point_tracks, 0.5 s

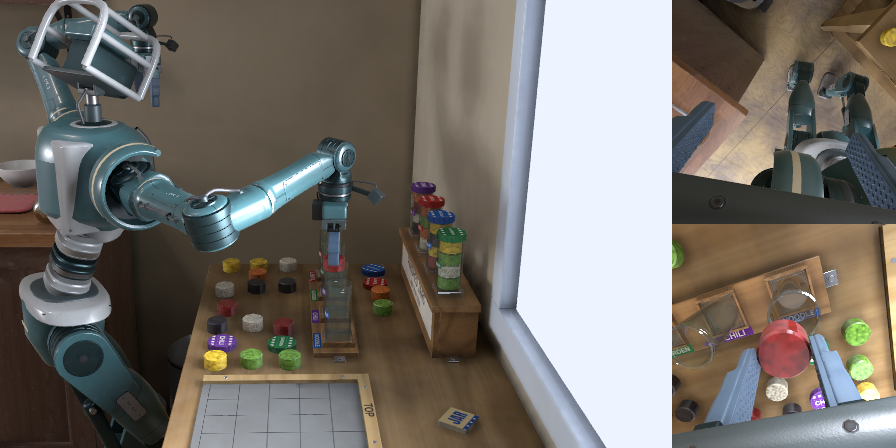R -4 62 1639, -2 95 33, -2 32 -95, 43. L -493 -327 2111, -2 95 31, 52 27 -81, 110. Base. Camera 761, 2 -95 -31
0: (334.2, 197.2, 1.600)
1: (333.5, 248.2, 1.669)
2: (332.6, 259.3, 1.610)
10: (143.8, 51.1, 2.074)
11: (154.8, 101.5, 2.059)
12: (138.3, 94.2, 2.164)
base: (0.000, 0.000, 0.000)

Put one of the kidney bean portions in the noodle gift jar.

0: (338.3, 206.2, 1.597)
1: (337.8, 257.4, 1.664)
2: (336.9, 268.4, 1.607)
10: (143.9, 51.1, 2.074)
11: (154.9, 101.5, 2.059)
12: (138.3, 94.2, 2.164)
